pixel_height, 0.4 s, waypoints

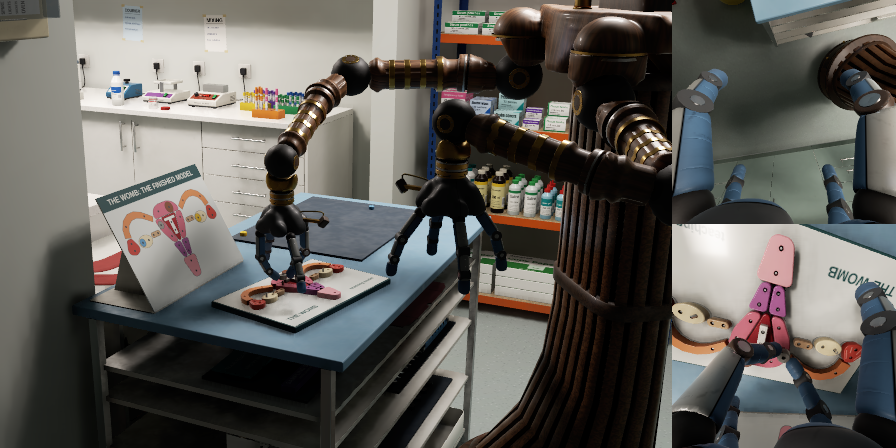R -126 710 1954, 0 100 0, -91 0 -41, 16, tips 0 -18 179, 126 0 172, 0 17 179, -125 0 173. L 221 540 1534, 0 100 0, -16 0 99, 195, tips 0 110 179, 110 0 179, 0 -110 179, -110 0 179. Base. Camera 774, 0 29 96, 100 -1 0

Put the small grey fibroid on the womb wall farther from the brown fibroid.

R282275055500500500485t500503498i500500499m500494497r500500500 L446265234 B500500500
